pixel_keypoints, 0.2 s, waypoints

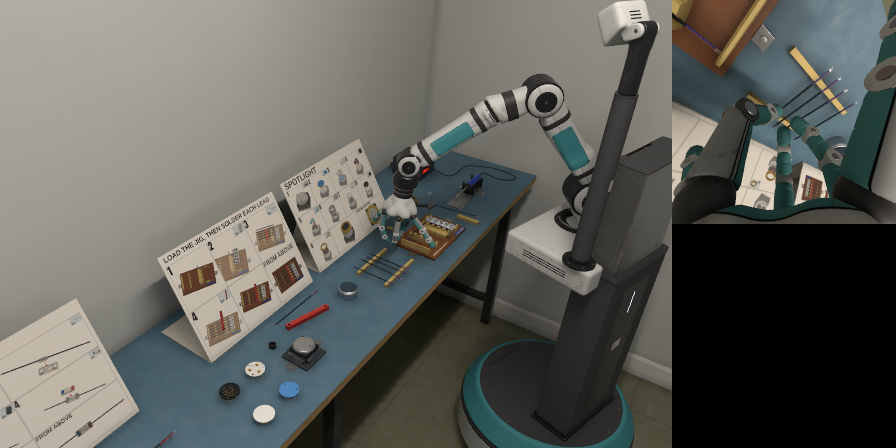R 182 45 1837, -13 89 45, -68 25 -69, 17, tips 0 -16 146, 116 -38 125, 10 12 148, -11 15 149, -109 -35 131. Base. Camera 1105, 1 -84 -53

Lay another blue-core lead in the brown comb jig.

R558480497554530495550534497t500501500i500500500m500499500r500499500l498499498 B500500500
